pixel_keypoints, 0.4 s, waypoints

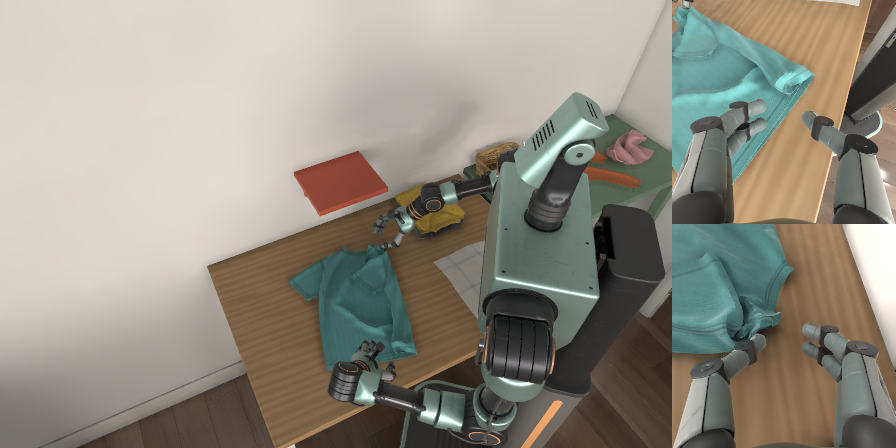R 153 46 1653, -62 55 56, -28 -82 49, 40, tips 0 -29 146, 12 28 147, -12 28 146. L 126 364 1333, 45 1 89, 71 61 -36, 39, tips 0 29 145, 12 -27 147, -12 -28 147. Base. Camera 1297, -3 -68 -74

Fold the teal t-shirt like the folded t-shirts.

R563492498541531499536513496t500499500i500500500m500500500 L528714500554711499536684501t500500500i500500500m500500500 B495500485
